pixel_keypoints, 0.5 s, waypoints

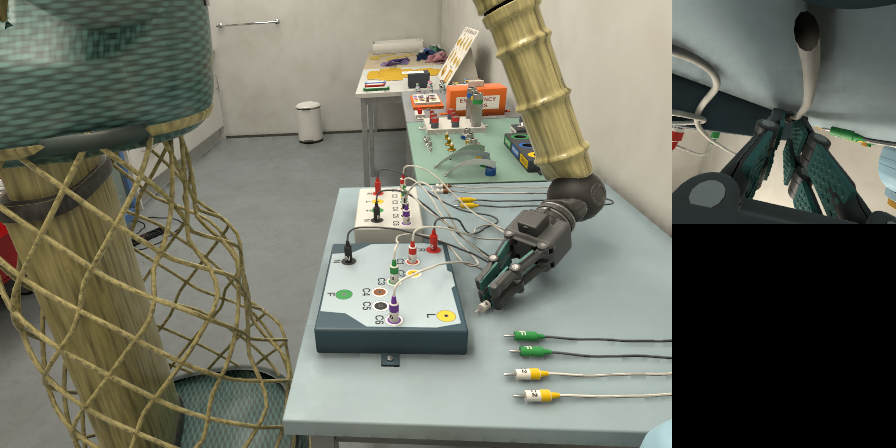R 234 95 675, -71 61 -34, 61 30 -73, 11. Base. Camera 424, -7 -90 -43

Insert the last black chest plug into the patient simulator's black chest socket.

R688347325643465378656471387 B500500500
